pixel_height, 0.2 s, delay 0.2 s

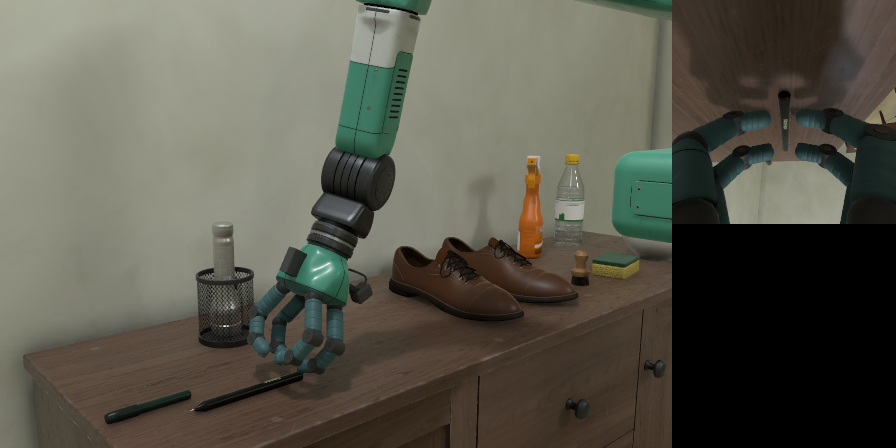R -69 304 750, -39 87 -31, 64 0 -77, 21, tips 18 -19 131, 18 18 131, -18 18 130, -18 -18 130. Camera 329, 0 17 98, 100 1 0

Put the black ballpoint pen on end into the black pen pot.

R279379008500501500489t500506500i500495500m500494500r500505500
